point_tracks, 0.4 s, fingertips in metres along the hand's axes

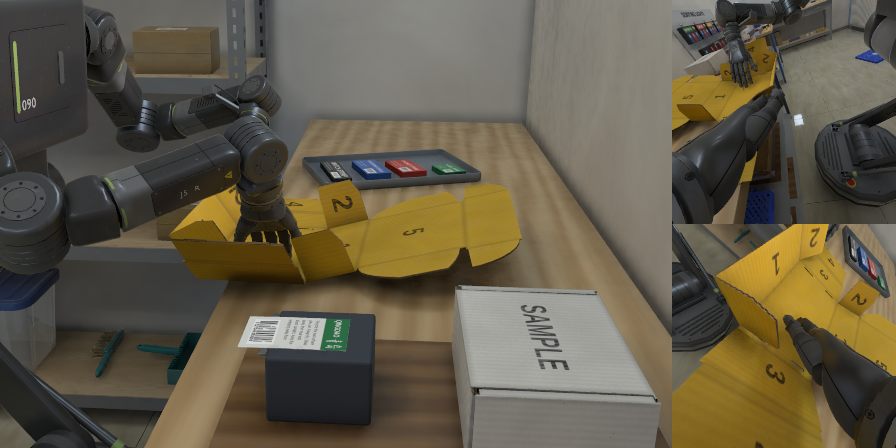R -117 82 1231, 0 99 11, 7 -11 99, 30, tips 56 104 74, 27 143 96, 5 154 101, -18 145 97, -40 123 85. L -223 -67 1625, -34 93 11, -14 -17 98, 30, tips 55 -104 74, 27 -144 97, 4 -153 102, -17 -144 99, -40 -123 85. Base. Camera 1302, 1 -95 -32
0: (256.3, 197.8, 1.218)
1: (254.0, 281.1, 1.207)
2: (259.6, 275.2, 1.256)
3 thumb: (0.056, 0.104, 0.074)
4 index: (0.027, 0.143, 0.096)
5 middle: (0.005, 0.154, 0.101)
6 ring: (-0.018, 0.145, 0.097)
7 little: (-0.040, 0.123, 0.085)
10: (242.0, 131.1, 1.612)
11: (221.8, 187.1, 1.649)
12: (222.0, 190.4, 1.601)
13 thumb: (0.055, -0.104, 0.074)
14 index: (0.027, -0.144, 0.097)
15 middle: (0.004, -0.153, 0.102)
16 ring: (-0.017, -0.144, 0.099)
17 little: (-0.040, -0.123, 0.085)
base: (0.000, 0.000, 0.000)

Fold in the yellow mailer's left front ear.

0: (257.2, 204.7, 1.225)
1: (253.4, 286.6, 1.214)
2: (257.3, 283.8, 1.249)
5 middle: (0.004, 0.137, 0.117)
6 ring: (-0.017, 0.145, 0.097)
10: (258.9, 130.5, 1.543)
11: (229.1, 182.5, 1.590)
12: (226.3, 187.4, 1.541)
13 thumb: (0.056, -0.104, 0.074)
14 index: (0.027, -0.143, 0.097)
16 ring: (-0.018, -0.145, 0.097)
